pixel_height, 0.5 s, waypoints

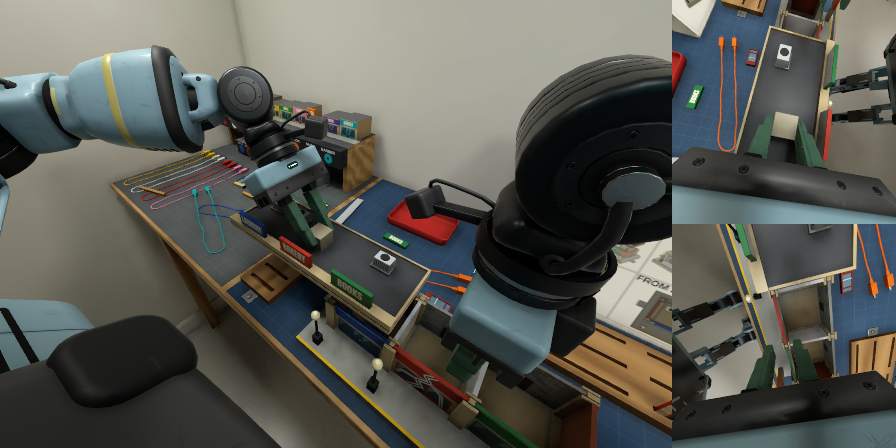R 128 256 118, 1 100 0, 64 0 77, 26. L -28 263 306, 45 82 -37, -64 0 -77, 30. Base. Camera 389, 0 63 78, 100 0 0

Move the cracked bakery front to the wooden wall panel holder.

R435350102501500500500 L282211127500500500470 B500500500
